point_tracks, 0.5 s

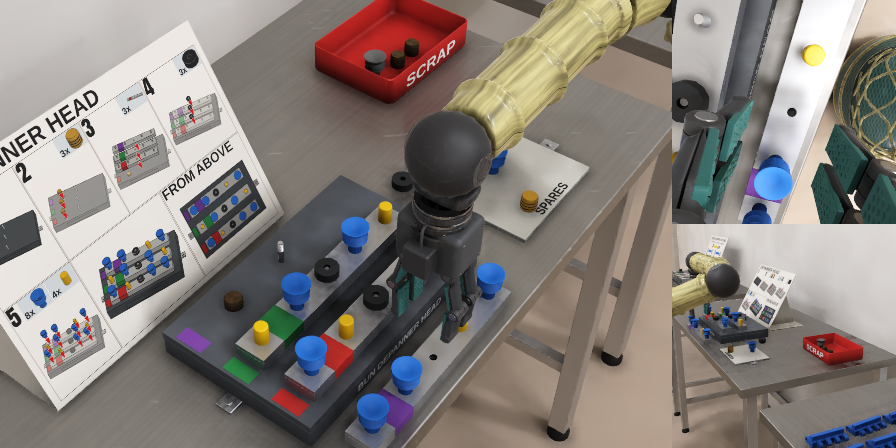R 111 94 1201, 0 71 70, 80 42 -42, 55. Base. Camera 1871, 0 -71 -70
0: (438.7, 231.4, 1.117)
1: (404.1, 290.4, 1.217)
2: (458.6, 319.9, 1.185)
base: (0.000, 0.000, 0.000)

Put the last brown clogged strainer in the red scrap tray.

0: (324.1, 192.7, 1.121)
1: (305.3, 257.8, 1.218)
2: (345.1, 279.6, 1.193)
